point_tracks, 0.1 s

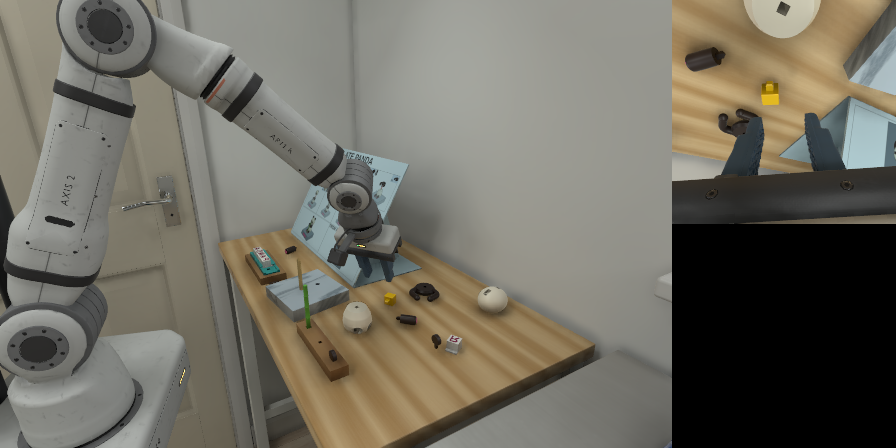R 84 97 770, 27 70 66, -86 -12 49, 36. Camera 430, -5 -94 -33
0: (363.9, 229.8, 0.691)
1: (390.3, 274.1, 0.756)
2: (364.5, 268.9, 0.784)

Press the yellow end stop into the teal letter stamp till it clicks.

0: (366.9, 236.2, 0.685)
1: (396.0, 278.7, 0.750)
2: (370.7, 272.5, 0.780)
